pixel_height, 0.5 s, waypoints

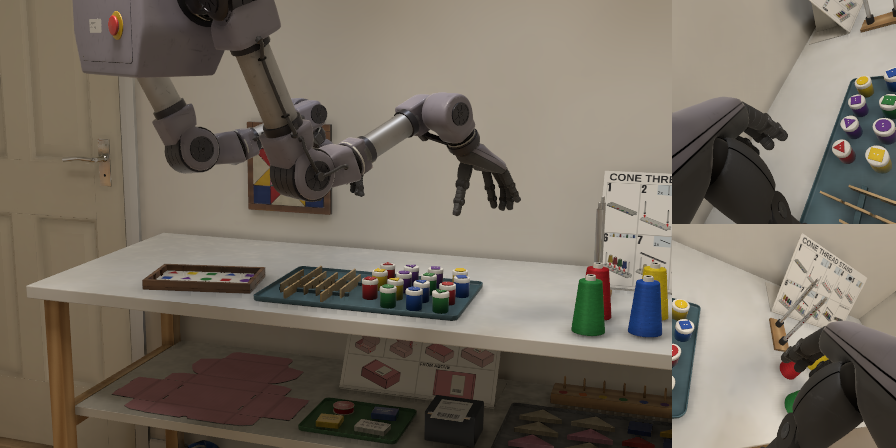R 285 347 1870, 0 100 0, 79 0 61, 96, tips 15 -12 123, 26 105 124, 5 106 125, -16 106 122, -40 102 103. L 7 383 2240, 2 100 1, -86 2 -50, 96, tips 15 9 124, 26 -103 125, 5 -104 125, -16 -103 122, -39 -100 104. Base. Camera 610, 0 20 98, 100 0 0

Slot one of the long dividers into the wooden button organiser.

R477206262 L338219167502540495463t500479501i498520501m500521500r502520500l504517505 B500500500
